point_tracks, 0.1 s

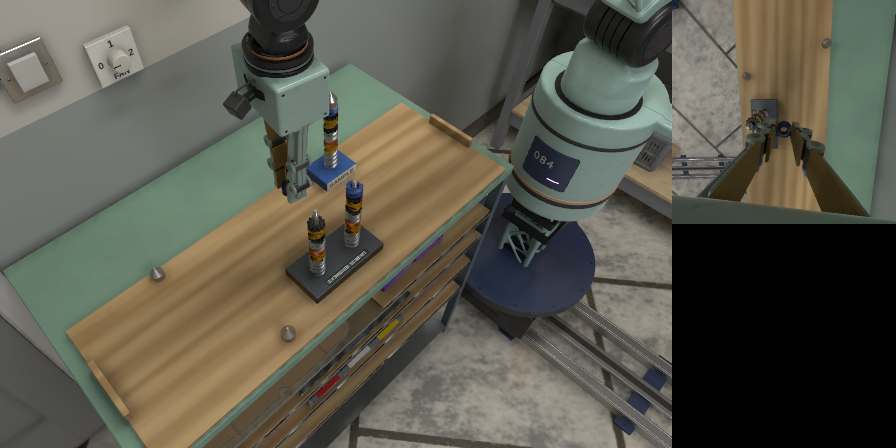R -76 -70 848, -1 60 80, -58 -66 48, 28. Camera 858, 0 -60 -80
0: (284.0, 125.7, 0.752)
1: (296.7, 189.5, 0.836)
2: (281.1, 171.4, 0.860)

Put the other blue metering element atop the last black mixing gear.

0: (299.5, 129.0, 0.715)
1: (311.4, 193.3, 0.802)
2: (295.1, 178.6, 0.820)
